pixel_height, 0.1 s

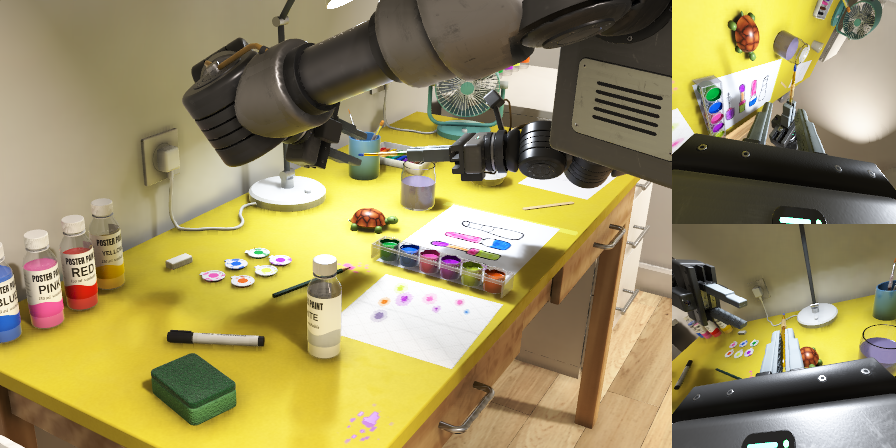R 138 437 1313, -93 15 33, 35 9 93, 5. L 35 413 1271, 70 47 54, 21 -86 47, 33. Camera 591, 0 40 92, 100 -1 0

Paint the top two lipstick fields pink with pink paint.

R420146160510488484495 L354147178500500500500
